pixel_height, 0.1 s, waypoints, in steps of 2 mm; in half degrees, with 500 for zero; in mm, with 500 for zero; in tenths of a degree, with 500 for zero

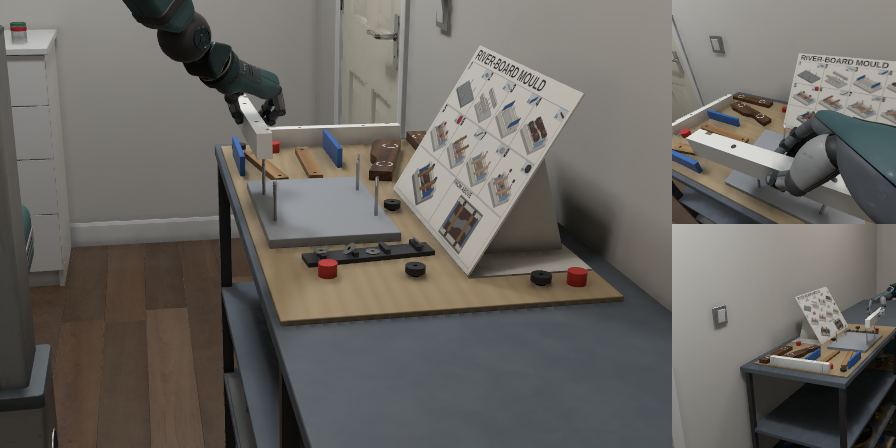R -132 356 1520, -13 79 60, 98 0 22, 19, tips 15 28 125, 21 62 125, 4 63 125. Base. Camera 1405, 1 34 94, 100 -2 0

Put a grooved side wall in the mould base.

R268138507496502499485t501514496i499491497m500494497 B500500500
